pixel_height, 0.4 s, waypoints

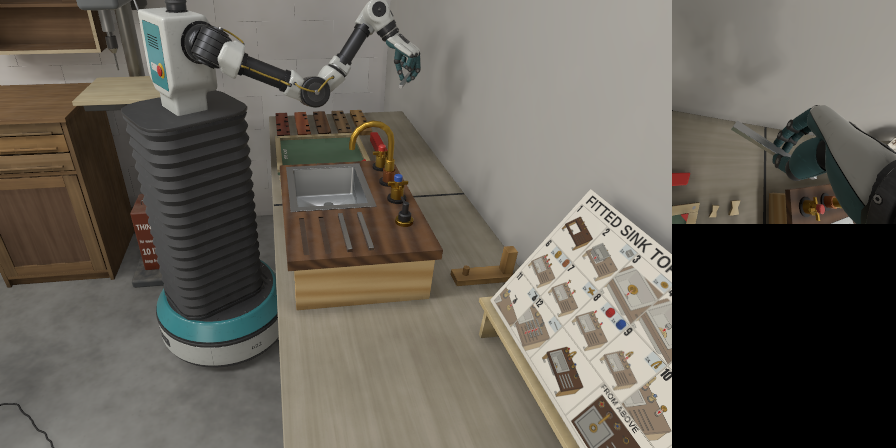R 231 422 1561, 1 100 0, 95 -1 -30, 7, tips 15 35 124, 23 57 126, 6 57 126, -10 43 56, -22 42 51. Base. Camera 786, 0 54 84, 100 -1 0

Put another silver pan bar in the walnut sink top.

R405076365500501500493t502519493i498491496m500491495r500500500l501499501 B492482466
